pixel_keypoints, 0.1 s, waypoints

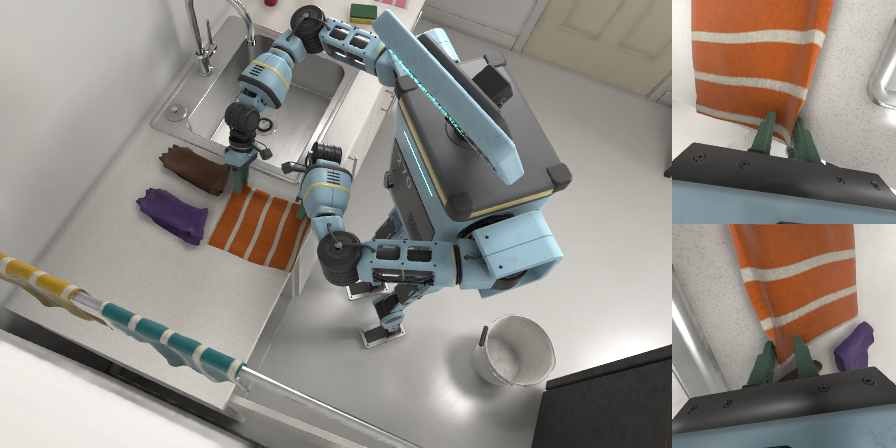R -274 -110 1404, -13 82 56, -30 51 -81, 26. L -94 -37 1388, -32 64 69, 34 -61 72, 25. Base. Camera 2173, 7 -43 -90

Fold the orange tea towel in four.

R405381490408432493400443488 L477430490469466493462483488 B499500500
